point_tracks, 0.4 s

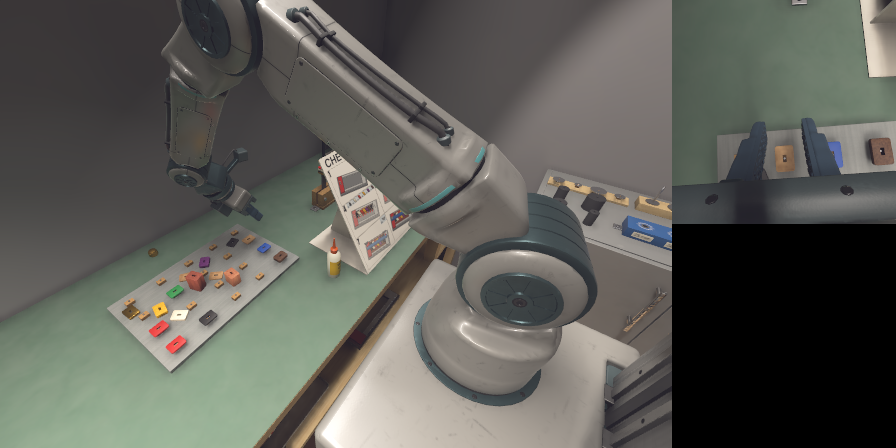R -217 -28 778, 30 39 87, 82 37 -44, 31. Base. Camera 562, 1 -78 -62
0: (222.2, 189.4, 0.674)
1: (244.3, 208.7, 0.790)
2: (258.1, 215.6, 0.767)
base: (0.000, 0.000, 0.000)

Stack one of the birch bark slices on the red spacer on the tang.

0: (216.1, 206.4, 0.683)
1: (238.9, 223.1, 0.798)
2: (252.3, 230.3, 0.776)
